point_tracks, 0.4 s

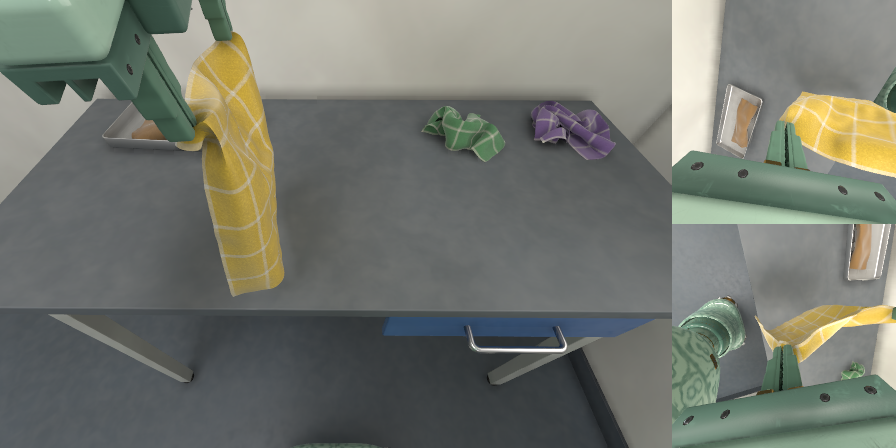R -124 -80 235, 0 39 92, -8 -92 39, 2. L -139 -240 367, -1 39 92, 7 92 -39, 2. Base. Head 0 52. Camera 1320, 0 -61 -79
0: (34.6, -87.5, 0.124)
1: (173.4, 130.7, 0.231)
2: (176.9, 108.9, 0.239)
10: (171.6, -116.2, 0.257)
11: (219.3, 30.7, 0.363)
12: (220.7, 18.7, 0.371)
base: (0.000, 0.000, 0.000)
head: (-0.002, 0.908)

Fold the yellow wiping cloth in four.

0: (-19.6, -111.4, 0.117)
1: (148.8, 122.6, 0.224)
2: (154.8, 101.6, 0.232)
10: (170.8, -127.5, 0.251)
11: (219.4, 23.8, 0.358)
12: (221.6, 12.4, 0.366)
head: (-0.001, 0.908)
